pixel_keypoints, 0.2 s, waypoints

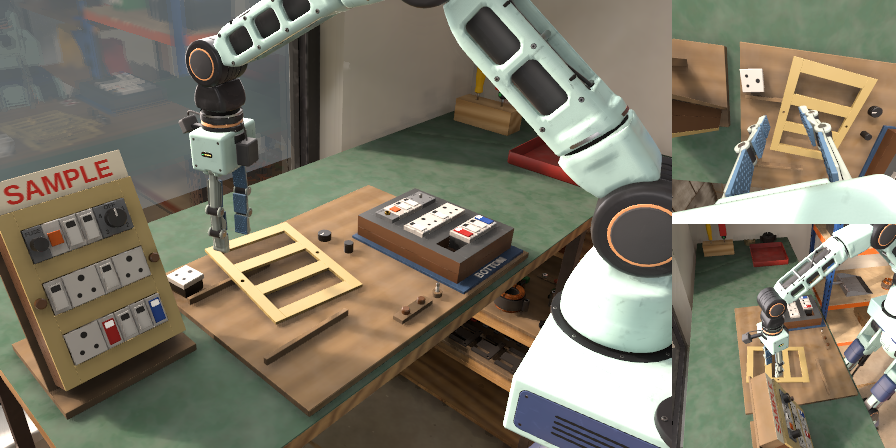R -173 10 981, -1 88 48, 39 -44 81, 54. Base. Camera 611, 2 -87 -49

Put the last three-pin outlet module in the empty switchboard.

R340425489330538494365511487 B500500500
